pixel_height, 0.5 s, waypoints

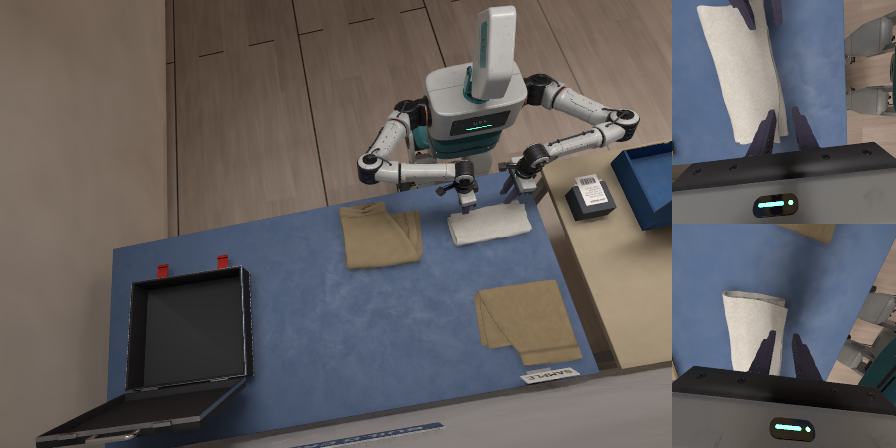R 306 1491 635, 15 99 -4, -17 7 98, 31. L 461 1490 669, -13 99 -9, -16 7 98, 30. Base. Camera 1556, -11 92 36, 99 12 0

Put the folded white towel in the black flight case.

R462208075499474502507 L511197076505474500508 B500500500
